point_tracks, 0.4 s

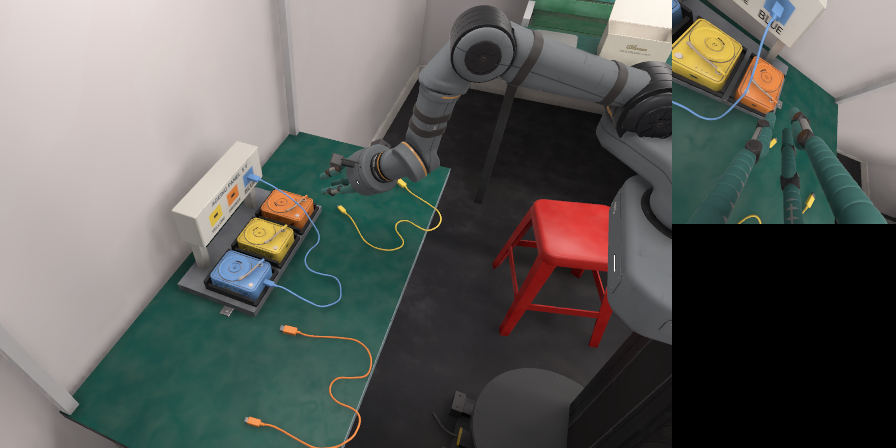R -16 -97 1120, -56 9 82, -48 -84 -24, 27. Camera 880, -1 -69 -72
0: (358.4, 173.6, 1.022)
1: (333.0, 190.9, 1.126)
2: (323.5, 174.1, 1.115)

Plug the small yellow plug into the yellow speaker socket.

0: (368.7, 191.5, 1.082)
1: (348.4, 204.9, 1.192)
2: (340.7, 188.3, 1.185)
